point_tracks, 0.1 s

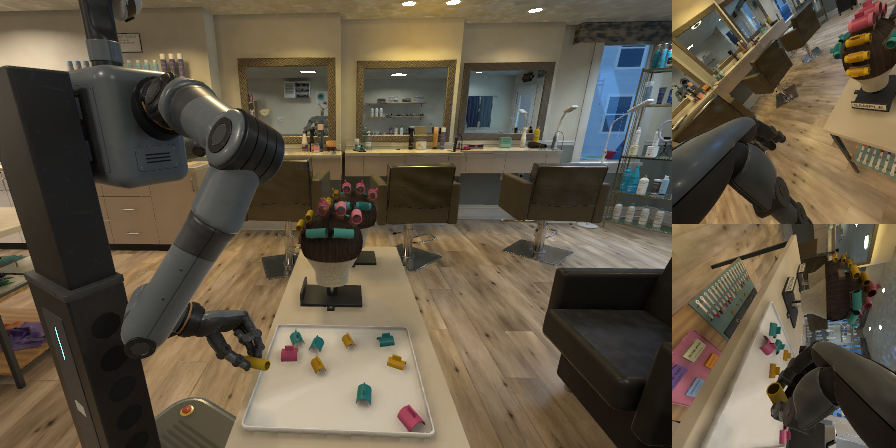R -179 279 673, 63 77 -3, 40 -29 87, 13, tips 16 30 123, 25 60 125, 6 58 125, -13 40 61. L -393 -156 1279, 1 95 30, -51 26 -82, 96, tips 17 13 122, 29 -106 123, 6 -107 125, -18 -107 121. Base. Camera 568, -1 -95 -30
0: (213.2, 311.8, 0.676)
1: (243.9, 362.1, 0.659)
2: (253.8, 351.9, 0.687)
3: (0.016, 0.030, 0.123)
4: (0.025, 0.060, 0.125)
5: (0.006, 0.058, 0.125)
6: (-0.013, 0.040, 0.061)
10: (232.6, 152.7, 1.243)
11: (224.1, 186.1, 1.231)
12: (246.5, 181.3, 1.326)
13: (0.017, 0.013, 0.122)
14: (0.029, -0.106, 0.123)
15: (0.006, -0.107, 0.125)
16: (-0.018, -0.107, 0.121)
base: (0.000, 0.000, 0.000)

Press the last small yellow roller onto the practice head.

0: (208.9, 309.0, 0.696)
1: (245.0, 352.2, 0.680)
2: (250.3, 346.5, 0.698)
3: (0.021, 0.062, 0.110)
4: (0.023, 0.040, 0.117)
5: (0.006, 0.041, 0.116)
6: (-0.013, 0.041, 0.058)
10: (232.6, 152.7, 1.243)
11: (224.1, 186.2, 1.232)
12: (246.5, 181.3, 1.327)
